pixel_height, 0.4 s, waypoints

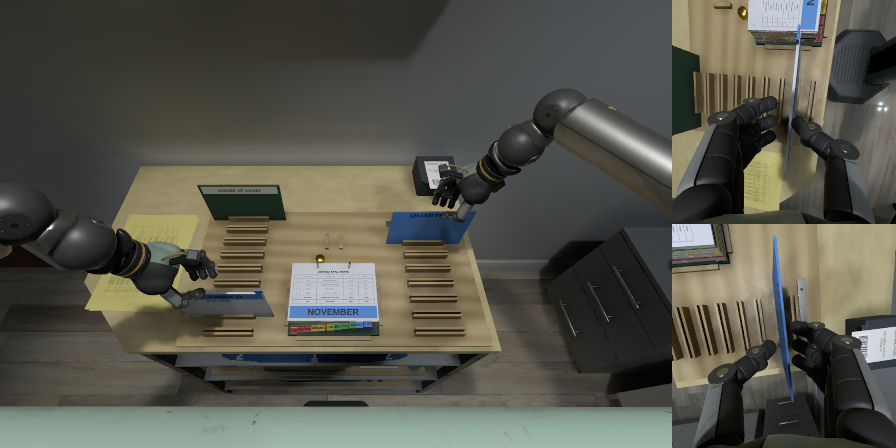R 270 614 475, -29 95 11, 3 -11 99, 17, tips 0 -18 145, 23 16 146, 0 17 147, -23 16 146. L -275 592 267, 32 93 16, 2 17 -99, 17, tips 0 18 145, 23 -16 147, 0 -16 147, -23 -16 147. Base. Head 0 55. Camera 793, 0 82 57, 100 0 0

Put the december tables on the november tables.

R445207179500500500499t500500500i500499500m500500500r500499500 L198288177493498503501t500501500i500500500m500500500r500499501 B500500500
